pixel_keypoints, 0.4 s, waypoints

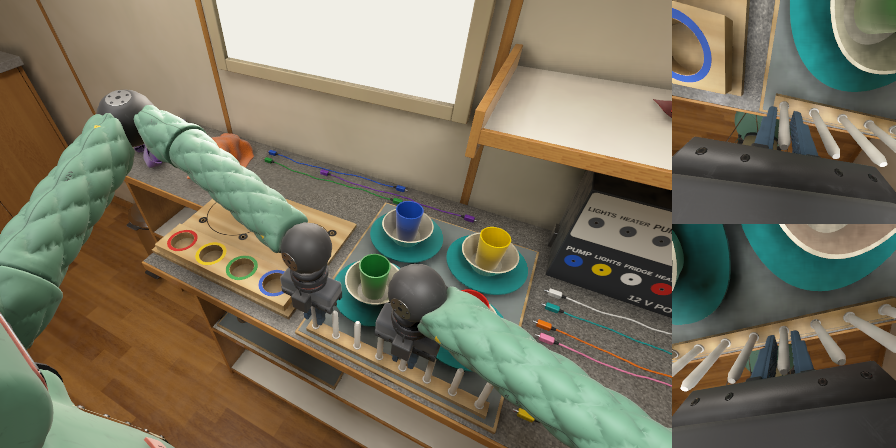R 130 255 739, 3 72 69, 88 32 -37, 20. L -45 191 812, 3 72 69, 87 32 -37, 20. Base. Camera 765, -3 -72 -69

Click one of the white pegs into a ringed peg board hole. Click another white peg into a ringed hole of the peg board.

R573645495562693491572700501 L474579495482635500474630491 B500500500
